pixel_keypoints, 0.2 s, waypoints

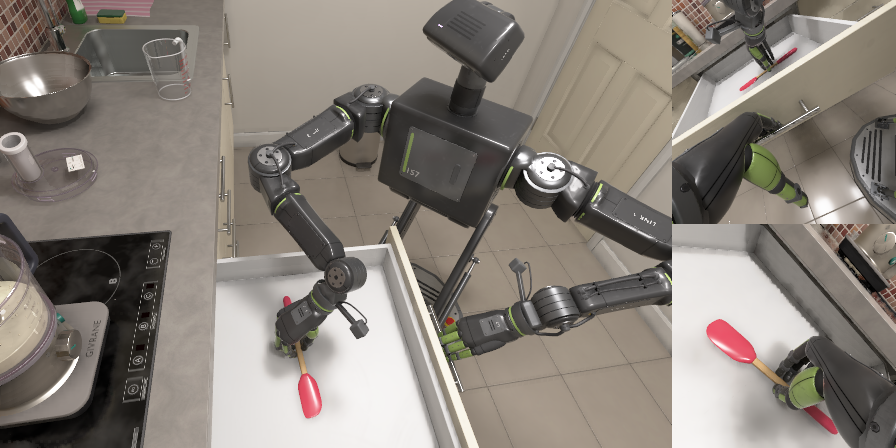R -82 269 865, -7 69 73, -90 27 -34, 9, tips 15 32 124, 21 57 126, 4 56 125, -13 51 121, -28 53 109. L 277 255 892, -11 55 83, 98 -7 17, 96, tips 15 12 123, 21 -106 124, 4 -106 125, -13 -106 122, -28 -104 102. Camera 1585, 7 -68 -73

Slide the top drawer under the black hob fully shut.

R462643501466683500458689504t500502500i500499500m500499500r500499500l500500500 L647642505648666503603675506t500500500i499522505r500499500l500500500
